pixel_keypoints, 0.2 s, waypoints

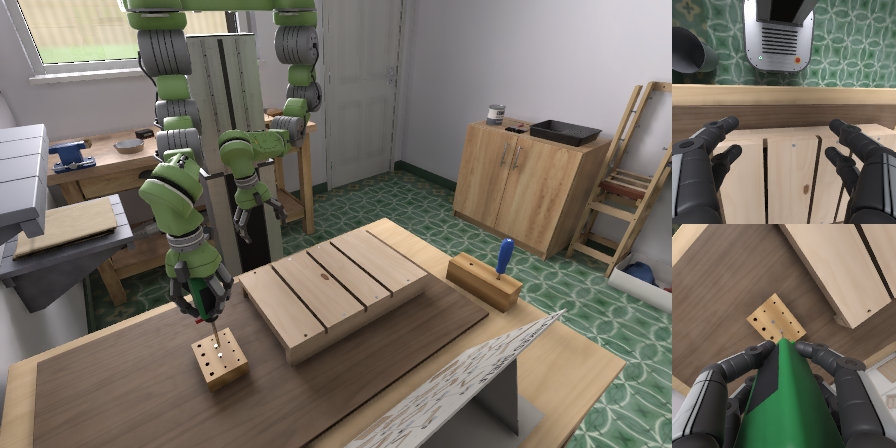R -259 163 694, 4 86 50, 100 -1 -7, 18, tips 21 -16 144, 18 19 146, -18 16 145, -18 -17 145. L -213 9 1017, 15 79 60, 80 -45 39, 101, tips 18 58 146, 18 -59 147, -18 -58 147, -18 58 147. Base. Camera 700, -1 -86 -52

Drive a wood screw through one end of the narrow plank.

R357556506366628503378628505t498535477i500447458m500449458r500551458 L415452500446489501408518498t500500500i500500500m500500500r500500500 B501500500
